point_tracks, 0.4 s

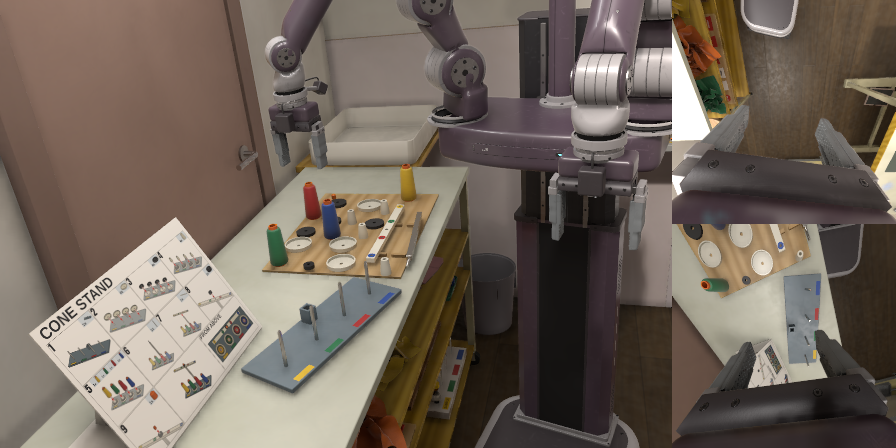R -70 -135 1359, 15 88 44, 86 11 -51, 84. L 373 14 924, 14 90 42, 84 12 -53, 94. Base. Camera 795, -13 -90 -42
0: (291.6, 104.6, 1.306)
1: (281.9, 158.0, 1.386)
2: (322.7, 160.8, 1.333)
10: (597.3, 154.2, 0.873)
11: (637.4, 238.0, 0.894)
12: (553.8, 227.8, 0.954)
base: (0.000, 0.000, 0.000)

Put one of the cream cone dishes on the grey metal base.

0: (301.9, 129.9, 1.389)
1: (293.7, 176.6, 1.476)
2: (334.8, 177.8, 1.433)
10: (596.8, 153.7, 0.874)
11: (636.9, 237.5, 0.894)
12: (553.4, 227.4, 0.955)
